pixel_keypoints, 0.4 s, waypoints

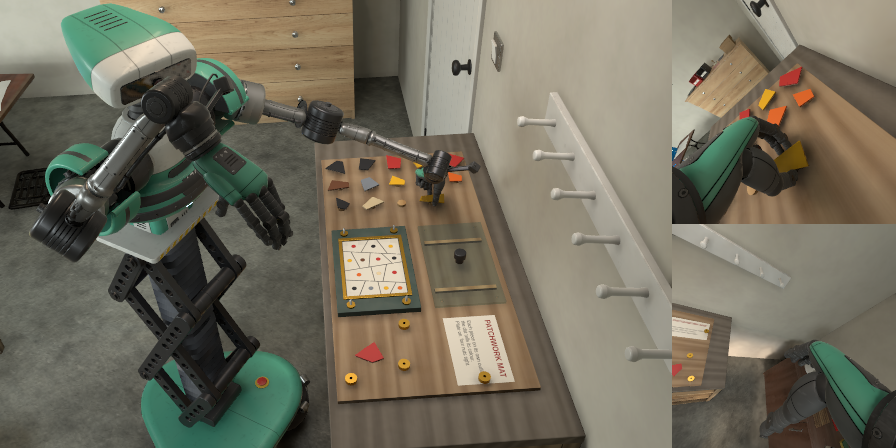R -127 -4 1041, 3 75 66, 88 29 -38, 96, tips 15 -12 123, 21 106 124, 4 106 125, -13 107 122, -28 104 102. L 289 -81 2017, 2 74 67, 3 67 -74, 30, tips 15 -23 125, 24 -68 125, 6 -68 126, -10 -40 64, -21 -40 57. Base. Camera 1319, -4 -75 -66

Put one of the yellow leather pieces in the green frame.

R407399500 L594397477591453481591441476t500496499i500502500m500501499r500500500l500500500 B500500500
